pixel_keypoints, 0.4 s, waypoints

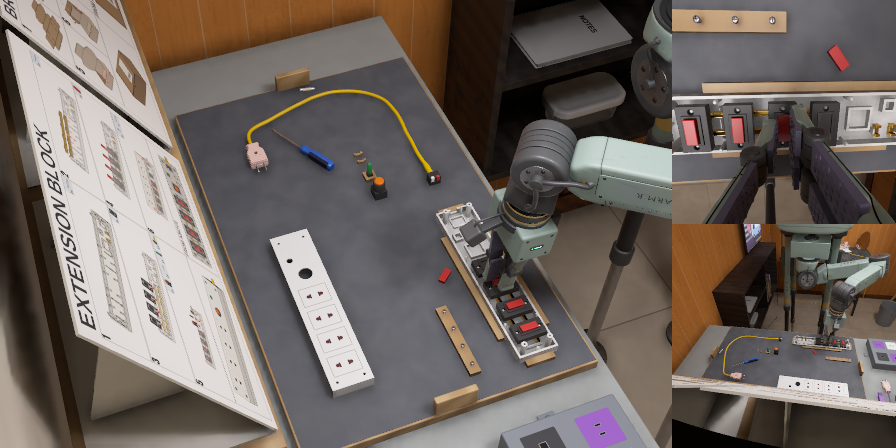R 232 70 1326, -5 60 80, -34 -76 55, 9. Base. Camera 1124, -2 -65 -76

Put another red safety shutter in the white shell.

R684498501671586502663566500 B500500500
